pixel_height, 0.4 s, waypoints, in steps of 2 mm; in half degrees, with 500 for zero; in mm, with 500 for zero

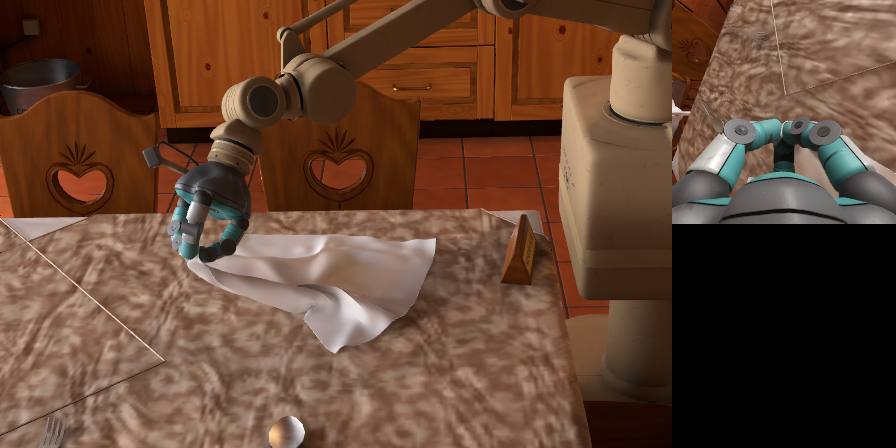R -227 718 1286, -39 68 -62, 5 69 72, 0, tips 0 -12 114, 8 5 112, -9 5 112. Camera 1603, -2 47 88, 100 5 0

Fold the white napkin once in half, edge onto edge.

R189263435500505503499t500513489i487492485m512493487
